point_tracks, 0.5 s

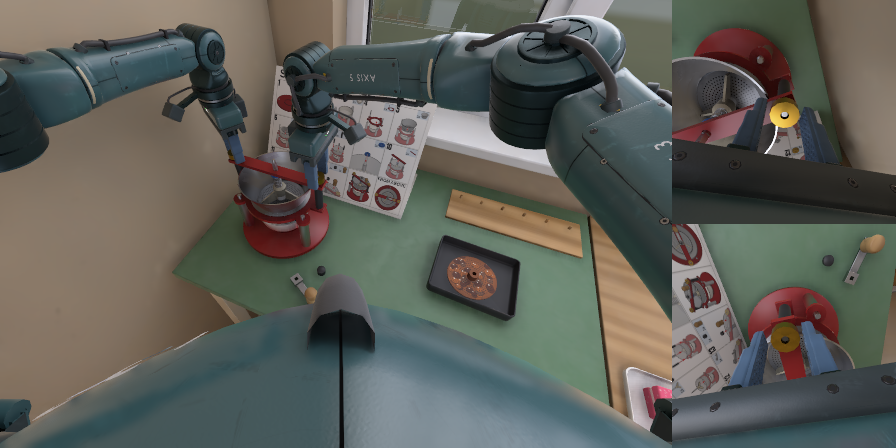R -37 -98 595, 1 61 79, -37 74 -57, 39. L -221 -158 640, 0 61 80, -56 -66 50, 37. Base. Head 1 53. Camera 620, 0 -61 -79
0: (312.9, 122.3, 0.499)
1: (322.5, 165.5, 0.611)
2: (310.7, 184.1, 0.578)
10: (216.3, 98.7, 0.545)
11: (228.8, 143.6, 0.655)
12: (238.9, 157.7, 0.626)
base: (0.000, 0.000, 0.000)
head: (0.012, 0.919)

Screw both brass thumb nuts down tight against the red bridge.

0: (312.5, 122.8, 0.499)
1: (317.0, 165.5, 0.611)
2: (316.2, 184.8, 0.577)
10: (216.3, 98.6, 0.545)
11: (224.4, 145.9, 0.650)
12: (243.1, 155.3, 0.631)
head: (0.012, 0.917)
